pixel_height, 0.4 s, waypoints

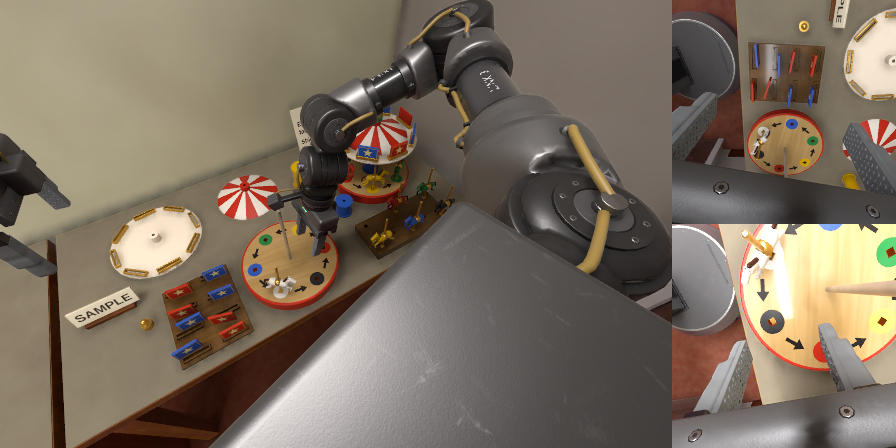R -64 574 385, -19 97 -12, -55 0 84, 59. L -393 337 240, 0 100 0, -36 0 93, 110. Base. Camera 759, 0 80 60, 100 0 0

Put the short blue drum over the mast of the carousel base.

R322225159495589524517 L048232423500500500500 B500500500
